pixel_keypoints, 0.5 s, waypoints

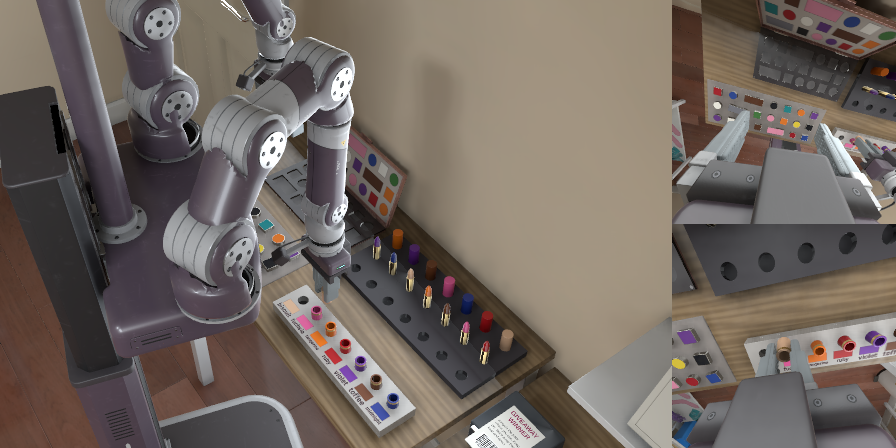R -18 126 1546, 1 72 70, 57 57 -59, 20. L -112 -217 1639, 1 70 71, 64 54 -55, 94. Base. Camera 1260, -1 -71 -71

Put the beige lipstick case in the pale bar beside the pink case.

R464530516462586514471602517 L441265500
